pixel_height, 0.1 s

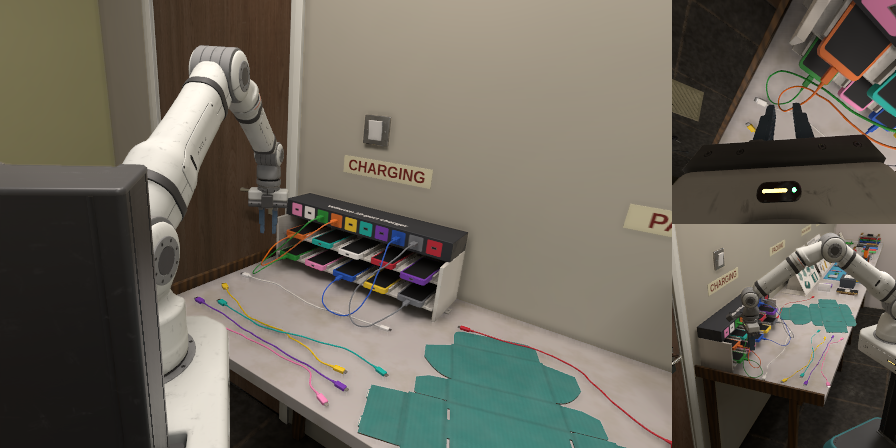R -176 397 1120, 0 100 0, 100 0 5, 24. Base. Camera 537, 2 31 95, 100 -7 0

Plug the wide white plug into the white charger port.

R258234126500458500500
